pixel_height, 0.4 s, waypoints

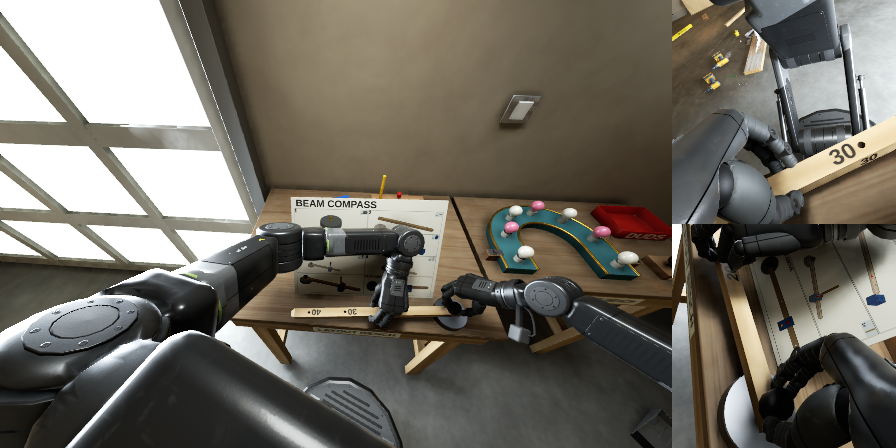R 325 599 248, 1 100 -1, -73 1 68, 24, tips 16 27 124, 24 67 125, 6 67 125, -10 42 57, -22 41 52. L 104 619 244, -28 96 -1, 1 1 100, 18, tips 15 -30 124, 23 -63 125, 5 -63 125, -10 -43 56, -22 -42 51. Base. Head 25 47. Camera 658, 0 73 68, 100 0 0

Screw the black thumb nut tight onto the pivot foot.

R455306058501567500485t501515496i498491498m500492497r499501499l500501499 L373310038500500500485t502476491i499512496m500511496r500501500l500500500 B500500500
